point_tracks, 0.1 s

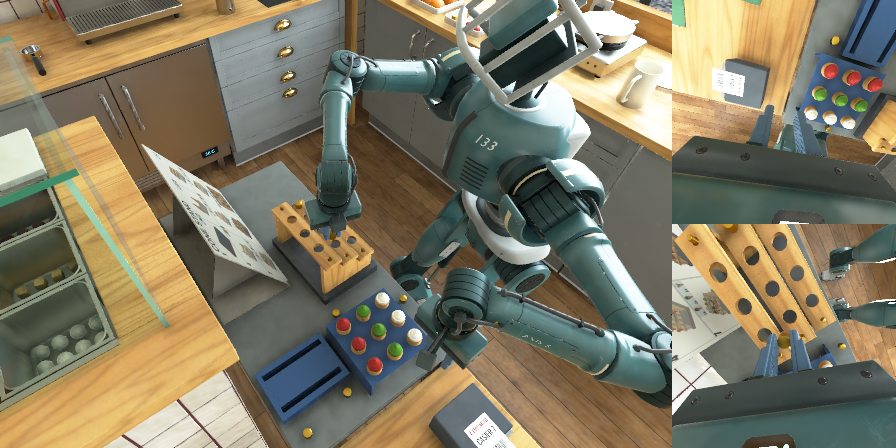R -9 20 992, -3 52 86, 95 -25 18, 17. L 185 233 776, 1 64 77, -61 -61 51, 29. Base. Camera 966, -1 -64 -77
0: (332.3, 202.5, 0.890)
1: (323.3, 233.7, 0.989)
2: (338.7, 229.6, 0.996)
10: (451.6, 322.3, 0.684)
11: (428.3, 343.0, 0.789)
12: (448.3, 363.6, 0.764)
base: (0.000, 0.000, 0.000)

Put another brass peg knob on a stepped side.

0: (313.8, 187.0, 0.902)
1: (310.0, 218.1, 1.003)
2: (318.3, 216.0, 1.007)
10: (451.7, 322.2, 0.684)
11: (428.4, 343.0, 0.788)
12: (448.4, 363.6, 0.764)
